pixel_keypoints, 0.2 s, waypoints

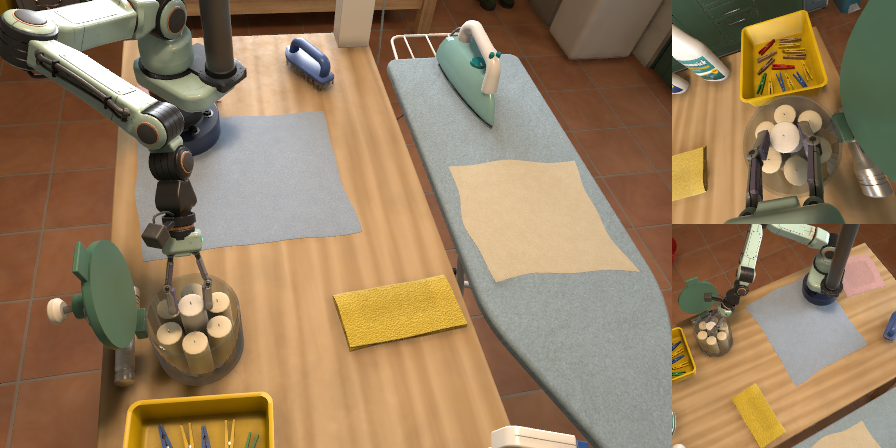R -212 112 780, 7 98 21, -98 11 -17, 37. Camera 1741, 9 -60 -80

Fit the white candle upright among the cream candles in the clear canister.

R346508528363623524350626532
